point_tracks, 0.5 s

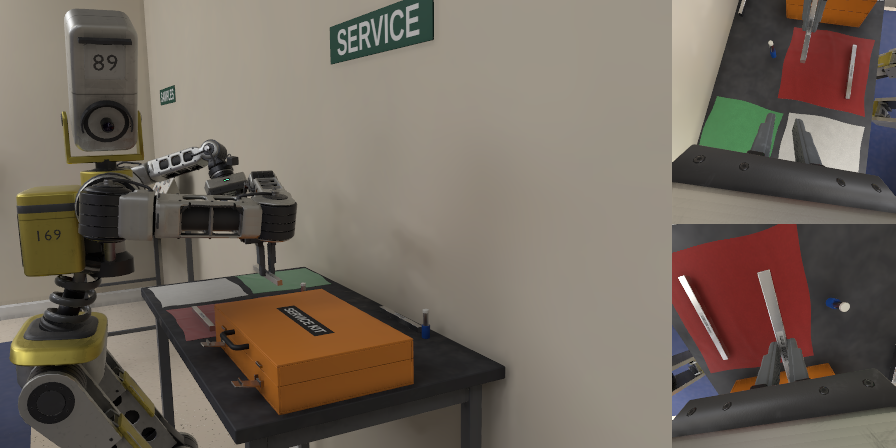R -166 111 1492, 3 99 16, 90 -10 42, 12. L -269 -18 1703, 37 89 -25, -88 26 -39, 26. Base. Camera 450, -3 -99 -16
0: (263.5, 220.0, 1.473)
1: (259.7, 270.1, 1.486)
2: (272.3, 268.4, 1.499)
10: (222.9, 178.4, 1.734)
11: (229.3, 218.7, 1.694)
12: (245.0, 214.5, 1.712)
base: (0.000, 0.000, 0.000)

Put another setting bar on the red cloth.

0: (224.1, 231.4, 1.469)
1: (222.7, 281.2, 1.483)
2: (230.9, 280.1, 1.492)
